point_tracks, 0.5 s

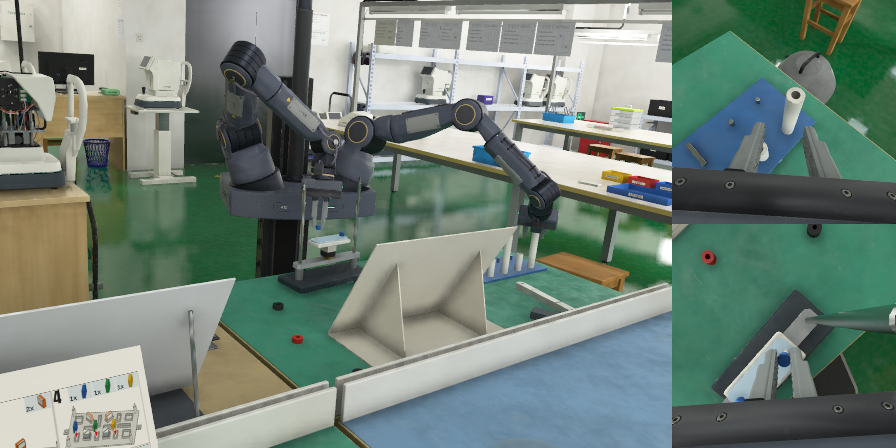R -48 -1 1758, -9 100 1, -100 -9 3, 13. L 614 29 1986, 13 51 85, 96 14 -23, 40. Base. Camera 1389, 7 -96 -26
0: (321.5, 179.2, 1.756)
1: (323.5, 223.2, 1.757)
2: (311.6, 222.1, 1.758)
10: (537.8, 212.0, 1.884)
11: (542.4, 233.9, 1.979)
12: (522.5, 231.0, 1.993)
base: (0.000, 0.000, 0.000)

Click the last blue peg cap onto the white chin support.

0: (321.5, 179.3, 1.756)
1: (321.1, 223.0, 1.757)
2: (313.9, 222.3, 1.758)
10: (540.9, 216.3, 1.885)
11: (545.7, 237.8, 1.979)
12: (525.8, 235.1, 1.994)
